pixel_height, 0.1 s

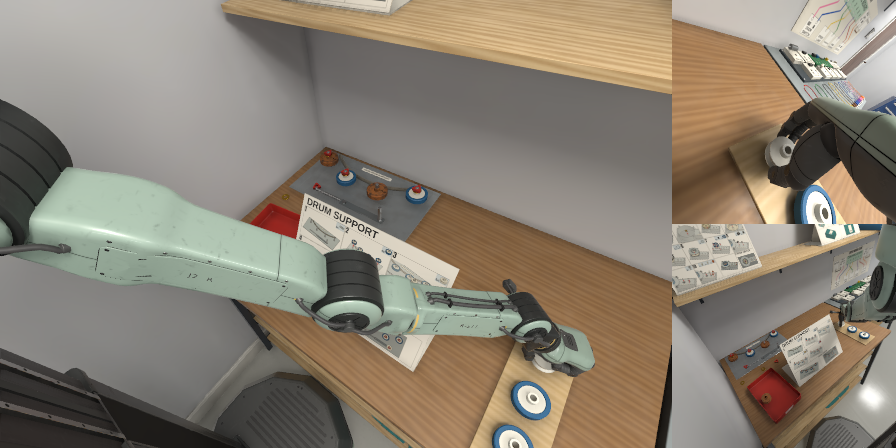R 397 814 255, 0 100 0, 99 0 -13, 47, tips 20 22 149, 31 88 150, 8 89 150, -13 48 74. Base. Camera 855, -8 76 65, 99 10 0

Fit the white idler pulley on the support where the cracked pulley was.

R548354058500500500485t501515497i499491498m500491498r500501497 B500500500
